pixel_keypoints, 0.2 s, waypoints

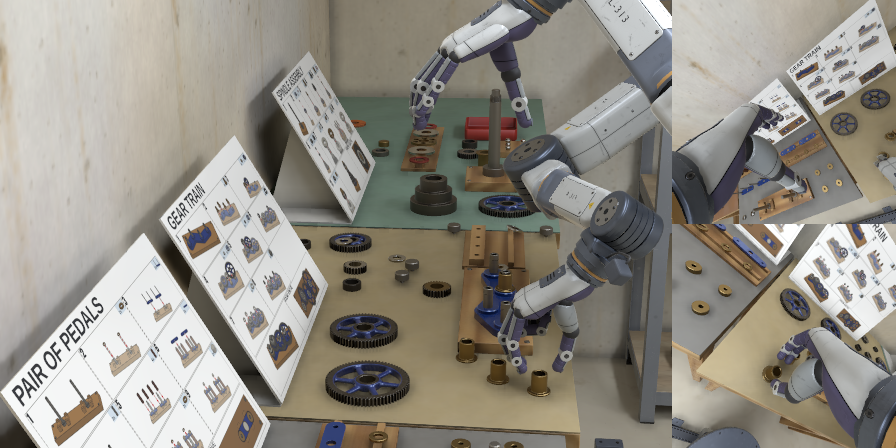R 277 188 1508, 3 94 33, -99 -2 14, 33, tips 15 23 124, 23 71 125, 6 71 125, -10 40 66, -22 39 60. L 157 -123 1275, 2 94 33, 99 3 -14, 96, tips 15 12 123, 21 -106 124, 4 -106 125, -13 -107 122, -28 -104 102. Base. Camera 727, -2 -94 -33

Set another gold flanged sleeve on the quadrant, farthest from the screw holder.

R705597503722719503680717503t500500500i500500499m500500500r500500500l500499499 L637184500 B500500500
